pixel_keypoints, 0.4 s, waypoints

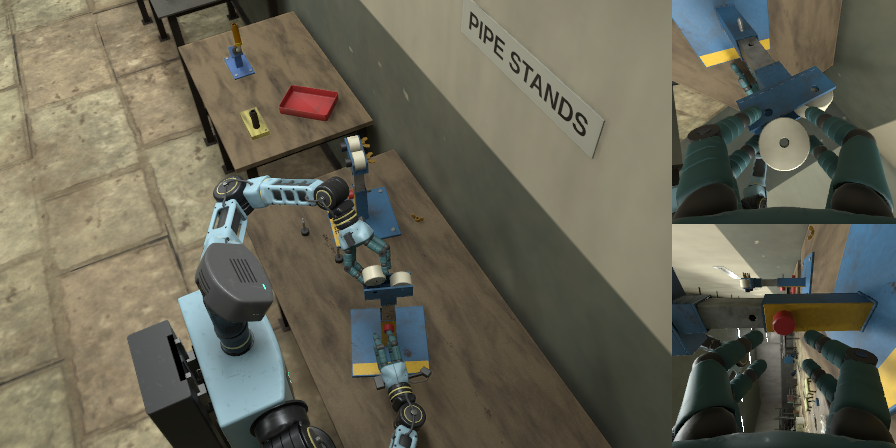R 124 310 1668, -24 -73 64, 8 64 76, 41, tips 18 -29 131, 19 28 131, -19 29 131, -19 -28 131. L 96 117 1564, 48 86 14, 82 -39 -42, 45, tips 18 29 131, 19 -31 131, -19 -31 131, -19 31 131. Base. Camera 2375, -8 -63 -77

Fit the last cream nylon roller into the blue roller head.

R561736500546668501546682498t500500500i500500500m500500500r500500500 L514503493548560494528573491t500500500i500503501m500539485r500460484 B500500500
